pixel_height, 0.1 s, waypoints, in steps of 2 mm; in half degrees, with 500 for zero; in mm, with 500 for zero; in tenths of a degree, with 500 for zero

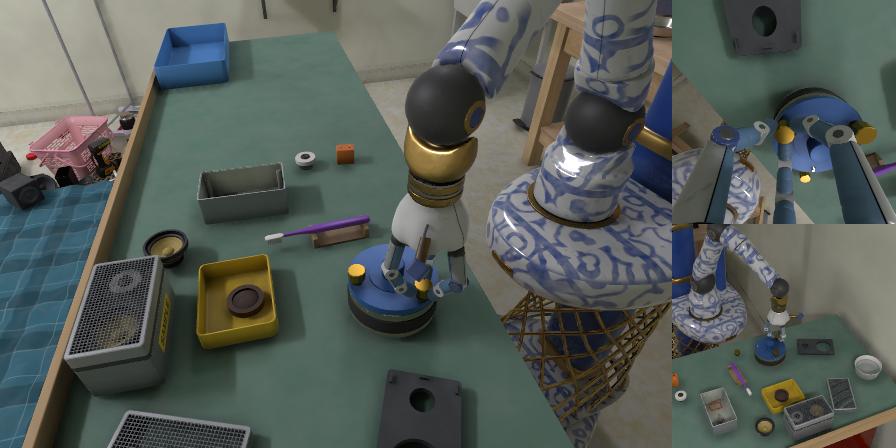R 96 444 391, 0 100 -1, -67 1 75, 18, tips 0 -17 146, 16 7 146, -14 9 146. Base. Camera 1413, -3 65 76, 100 4 0

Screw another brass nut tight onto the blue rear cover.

R422282485500500500486t500506497i491498496m506494496 B499500500
